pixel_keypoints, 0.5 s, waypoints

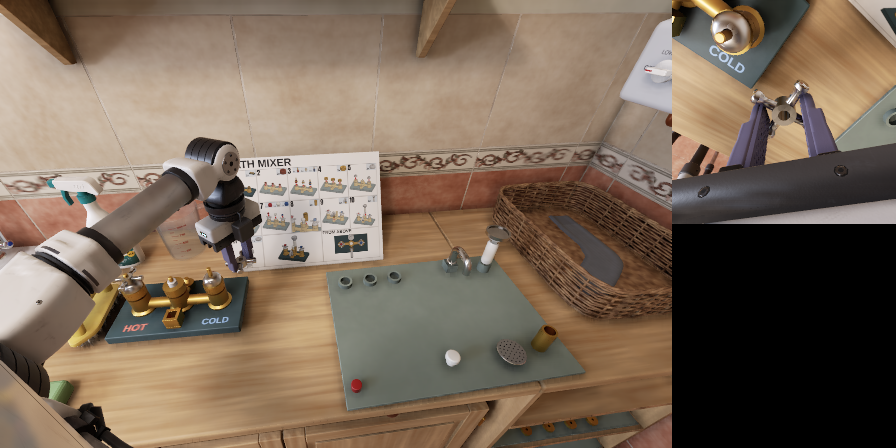R -198 74 611, 0 80 61, 56 -50 66, 30. Base. Head 28 37. Camera 1473, 0 -80 -61

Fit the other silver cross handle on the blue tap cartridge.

R352482511365557526373549493 B500500500
